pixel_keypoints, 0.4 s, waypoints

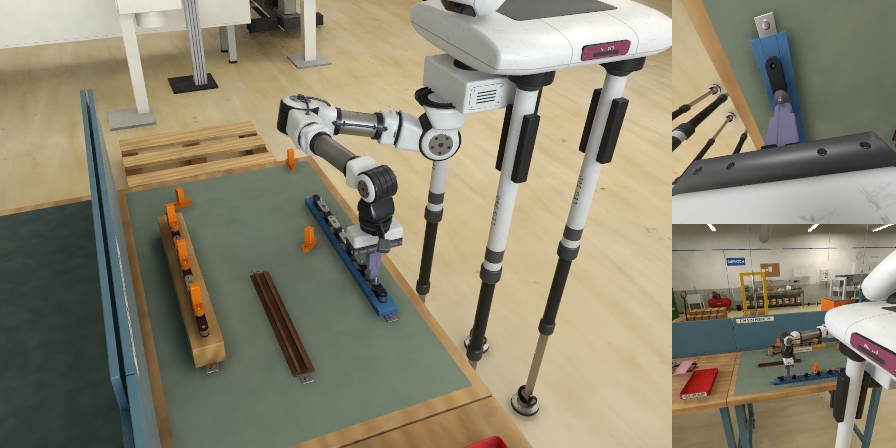R 80 105 1302, -1 82 57, -93 21 -31, 0. Base. Camera 1738, 1 -82 -57

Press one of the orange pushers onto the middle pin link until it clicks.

R527465496531532497517535496 B500500500
